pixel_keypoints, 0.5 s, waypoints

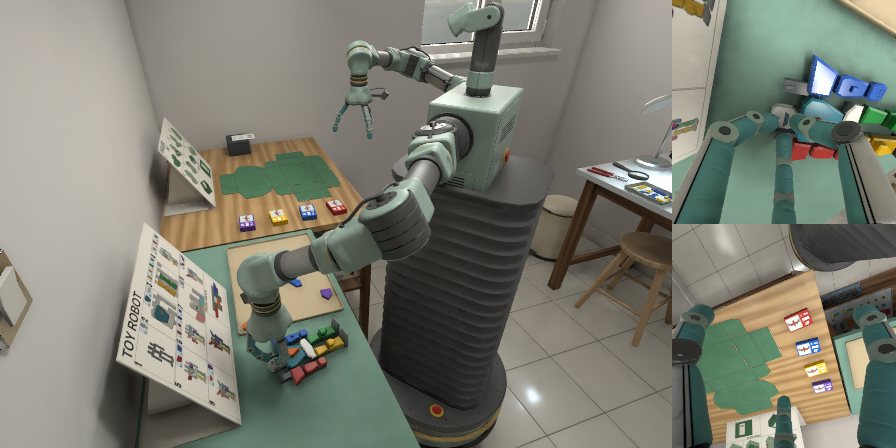R 79 -342 1357, 2 85 53, -55 45 -70, 142, tips 0 -82 147, 71 41 147, -71 41 147. L -138 293 849, 2 84 54, 32 -52 79, 14, tips 0 15 146, 13 -7 146, -13 -8 146. Base. Camera 748, -1 -84 -54

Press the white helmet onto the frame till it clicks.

R521305500532347500509366500 L432640503442693493433700514t500492497i490505496m510506496 B500500500
